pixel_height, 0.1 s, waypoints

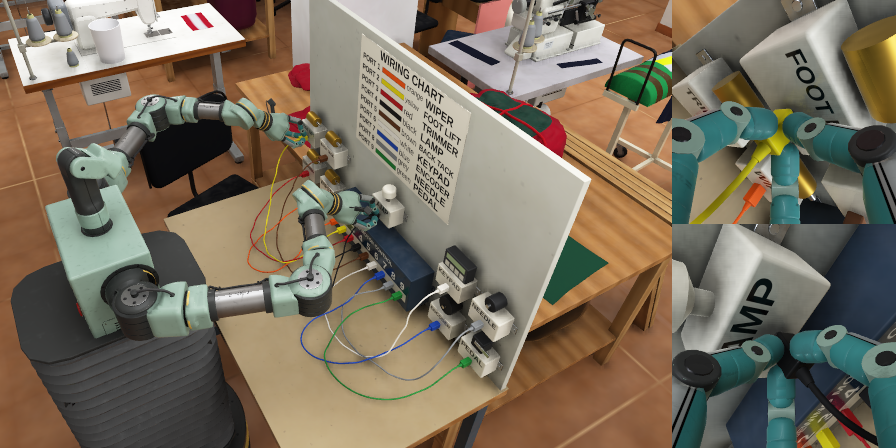R 127 1057 1198, 72 56 41, -49 83 -28, 8, tips 0 -9 147, 13 5 143, -12 5 143. L -90 1056 1580, 69 59 41, 51 -81 30, 8, tips 0 8 146, 13 -6 143, -13 -6 143. Base. Camera 1287, 2 68 74, 100 -2 0

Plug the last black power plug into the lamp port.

R376213226501501499492t500503500i476493485m523494486 L304135228500500498492t500498499i476506485m524507485 B500500500
